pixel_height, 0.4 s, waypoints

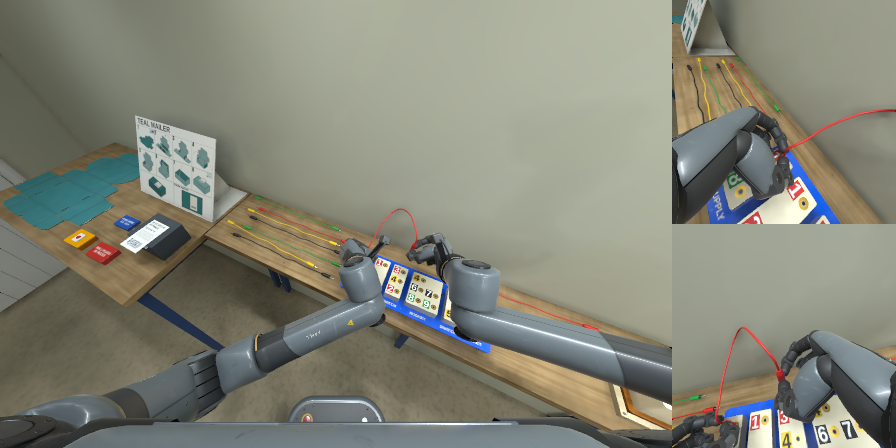R 207 499 355, -54 69 47, 75 15 64, 0, tips 17 34 108, 25 55 109, 6 45 63, -14 43 56. L 94 551 385, 59 70 41, 70 -18 -70, 0, tips 17 -34 107, 25 -54 109, 6 -44 74, -13 -40 65. Base. Head 0 48. Camera 624, 0 74 67, 100 0 0

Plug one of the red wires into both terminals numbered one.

R411249125499499500500t503514493i499488492m500500500r500500500 L367251072499499500500t501493497i500505496m500500495r500500495 B500500501
